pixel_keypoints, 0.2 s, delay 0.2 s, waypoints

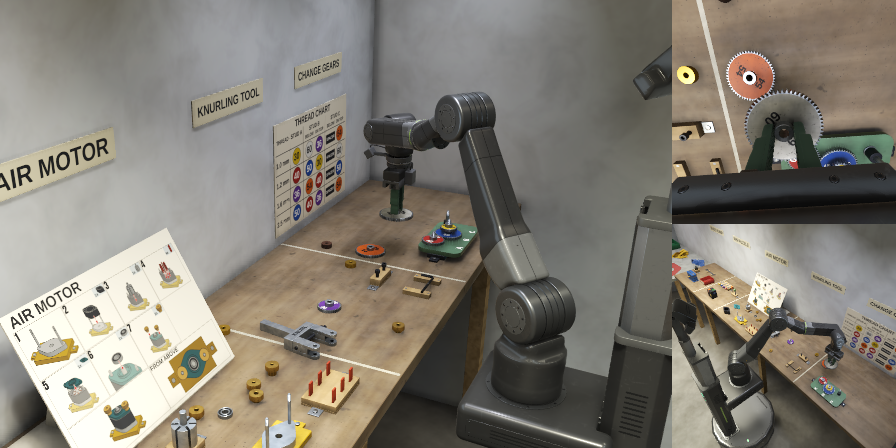R 165 -43 2030, -1 93 37, 42 -33 85, 21. Base. Camera 836, 1 -93 -37

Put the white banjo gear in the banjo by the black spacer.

R591403525588466530590463521 B501499500
